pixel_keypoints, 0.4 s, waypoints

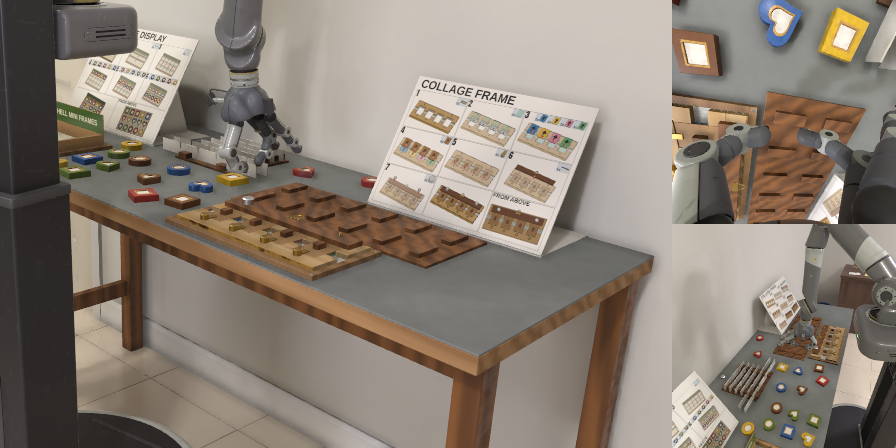R -177 -119 1796, 4 93 37, 54 -33 77, 31, tips 0 -28 158, 30 124 157, 0 26 160, -30 125 157. Base. Camera 539, 6 -95 -32

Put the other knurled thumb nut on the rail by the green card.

R411315564413399561419387566t500500500i500500500m500500500r500500500 B500500500
